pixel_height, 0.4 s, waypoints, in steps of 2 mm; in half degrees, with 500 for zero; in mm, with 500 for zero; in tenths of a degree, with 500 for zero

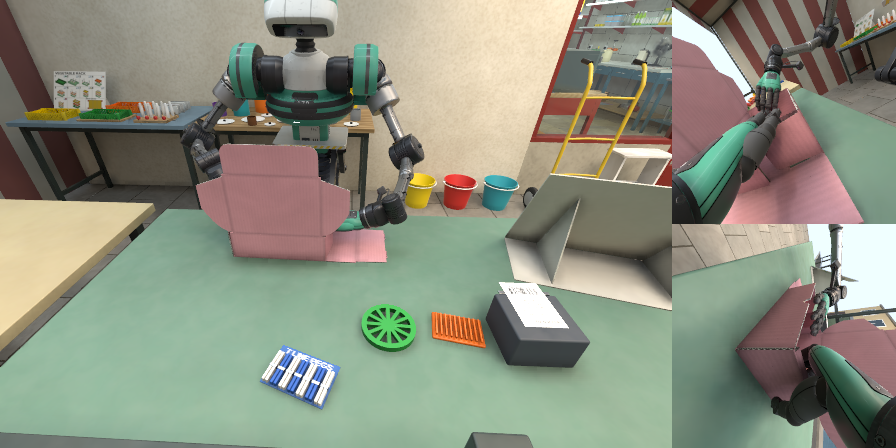R -265 480 731, -4 80 -60, 100 0 -8, 29, tips 15 27 124, 21 72 126, 4 69 126, -12 67 122, -27 69 109. L -25 508 740, -44 88 18, 89 45 -1, 28, tips 49 -106 74, 27 -143 97, 4 -153 102, -17 -144 97, -40 -123 85. Base. Camera 1297, 0 53 85, 100 -1 0

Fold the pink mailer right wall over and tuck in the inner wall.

R241230407501501500497t500500500i500497500m500498500r500500500l500500500 L326239388501500499502t501502504i500500500m500500500r500500500l500500501 B500500500
